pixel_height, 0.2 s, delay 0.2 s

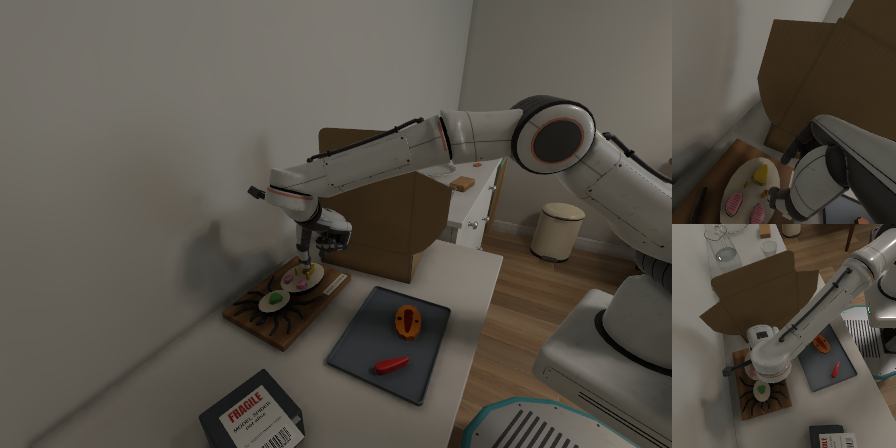R -70 454 683, -14 99 10, 56 0 83, 26, tips 21 34 177, 21 100 178, 9 62 104, -14 58 93, -31 56 84. Camera 549, -2 46 89, 100 3 0

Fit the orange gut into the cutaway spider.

R316256100499504500508t500491500i500508500m500500501r500499501l501500501
